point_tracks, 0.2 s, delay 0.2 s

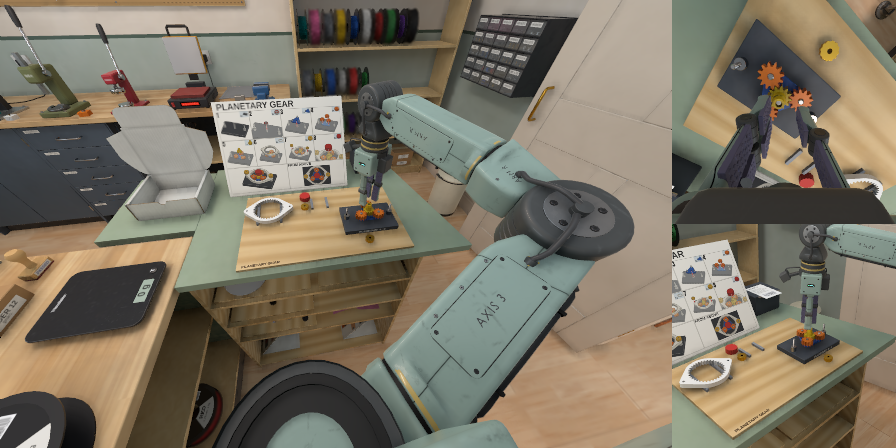R 89 -79 633, -1 70 72, -67 53 -52, 28. Camera 491, 0 -71 -70
0: (371.5, 156.4, 0.547)
1: (371.3, 191.3, 0.645)
2: (361.2, 199.2, 0.620)

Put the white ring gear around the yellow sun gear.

0: (341.0, 155.6, 0.527)
1: (345.9, 181.8, 0.649)
2: (329.6, 203.8, 0.594)
